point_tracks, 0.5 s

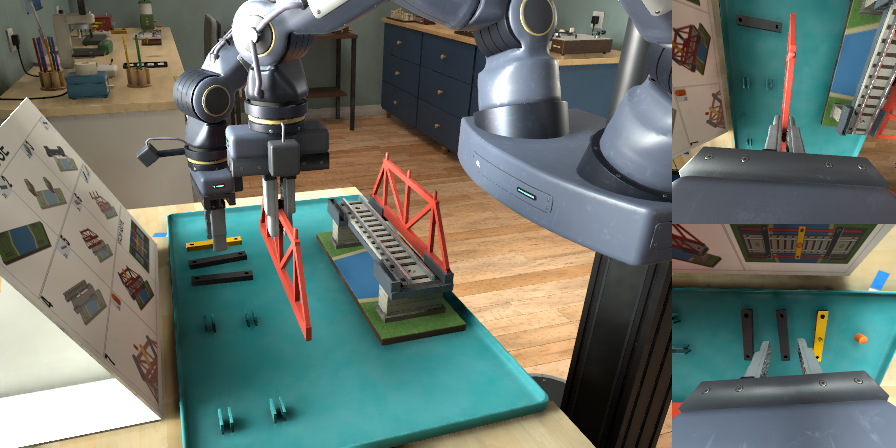R -190 21 889, -1 91 42, -39 -39 83, 38. L -68 0 682, -1 91 42, 96 -11 27, 5. Base. Camera 444, 1 -91 -42
0: (209.0, 164.2, 0.839)
1: (219.4, 243.7, 0.865)
2: (211.7, 228.7, 0.914)
10: (276.2, 126.6, 0.632)
11: (289.3, 222.2, 0.685)
12: (268.8, 224.4, 0.678)
base: (0.000, 0.000, 0.000)

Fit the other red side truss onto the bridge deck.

0: (209.0, 164.1, 0.839)
1: (219.2, 243.7, 0.865)
2: (211.6, 228.7, 0.913)
10: (343.7, 91.9, 0.708)
11: (349.5, 180.3, 0.761)
12: (335.2, 181.7, 0.756)
